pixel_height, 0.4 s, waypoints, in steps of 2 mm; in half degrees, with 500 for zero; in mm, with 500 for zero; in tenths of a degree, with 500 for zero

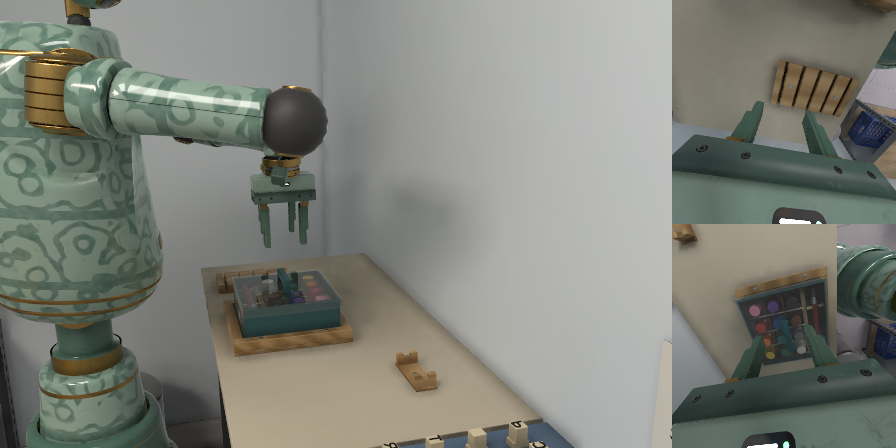R -99 308 1137, 1 100 1, -97 1 -25, 55. L -144 368 1461, -1 100 0, -97 -1 -25, 55. Base. Camera 1299, 0 24 97, 100 2 0

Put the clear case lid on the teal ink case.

R287235501499500500500 L277226466 B500500500
